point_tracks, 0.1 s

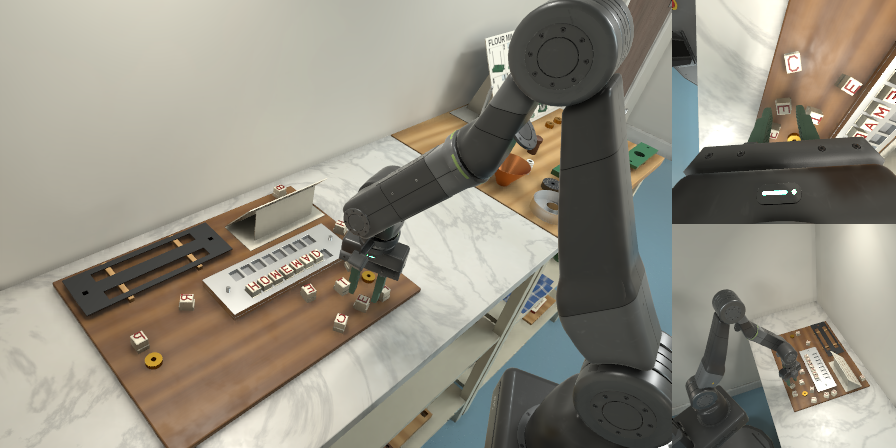R 53 123 987, -14 77 63, -92 -34 21, 34. Base. Camera 1588, 14 -76 -63
0: (376.0, 241.4, 0.912)
1: (377.3, 294.8, 0.981)
2: (350.4, 284.1, 0.993)
base: (0.000, 0.000, 0.000)

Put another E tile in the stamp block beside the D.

0: (375.3, 244.6, 0.917)
1: (376.6, 297.6, 0.987)
2: (350.0, 286.8, 0.998)
